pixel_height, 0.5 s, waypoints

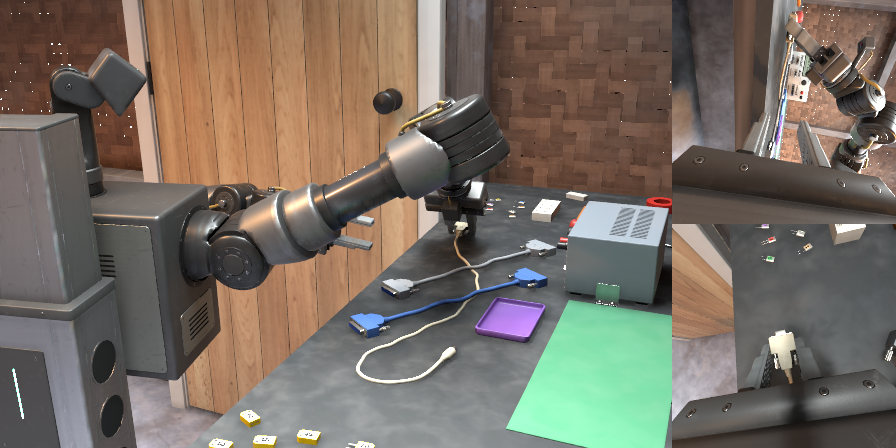R 231 499 1419, 22 83 51, 92 0 -39, 31. L 39 481 1353, 91 13 -39, 8 -99 -14, 39. Camera 523, -1 32 95, 100 4 0

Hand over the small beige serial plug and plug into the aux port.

R504225041500582499469 L365233043500499500500
